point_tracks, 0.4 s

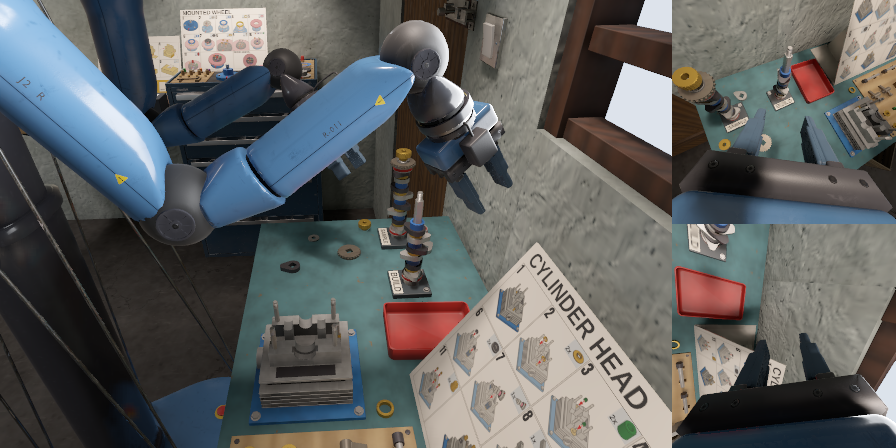R 213 -46 583, 57 62 54, 72 -69 3, 43. L 27 -113 812, 58 81 9, -54 47 -70, 50. Base. Camera 589, -2 -84 -54
0: (451.0, 126.1, 0.518)
1: (470.4, 205.5, 0.582)
2: (502.4, 174.6, 0.584)
10: (313.2, 113.8, 0.801)
11: (339.4, 171.9, 0.787)
12: (357.9, 158.7, 0.837)
base: (0.000, 0.000, 0.000)

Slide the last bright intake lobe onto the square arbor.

0: (450.7, 125.6, 0.519)
1: (470.2, 204.9, 0.583)
2: (502.1, 174.1, 0.585)
10: (313.2, 113.7, 0.802)
11: (339.4, 171.7, 0.788)
12: (357.9, 158.5, 0.838)
base: (0.001, 0.053, 0.000)
